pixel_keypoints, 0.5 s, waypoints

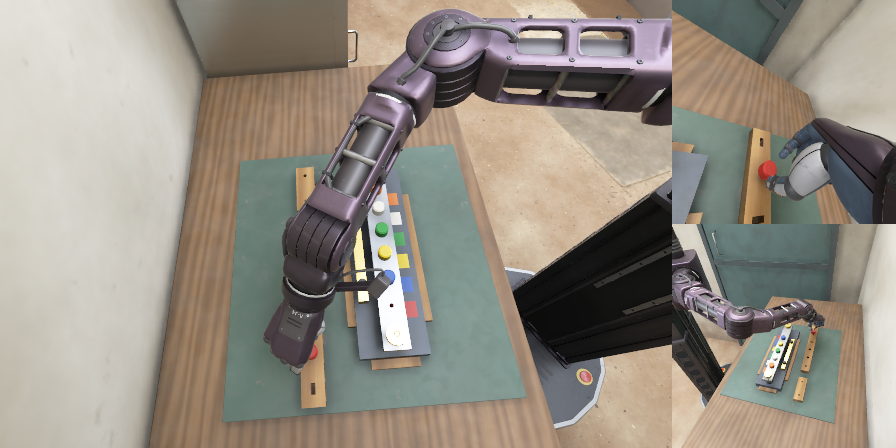R -41 179 503, 3 46 89, -44 80 -40, 15, tips 12 20 105, 13 58 105, 5 36 62, -8 34 56, -18 33 50. Base. Camera 599, -3 -46 -89

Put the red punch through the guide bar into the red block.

R464668541479670534467708532t500500500i500500500m500500501r500500500l500500500 B500500500
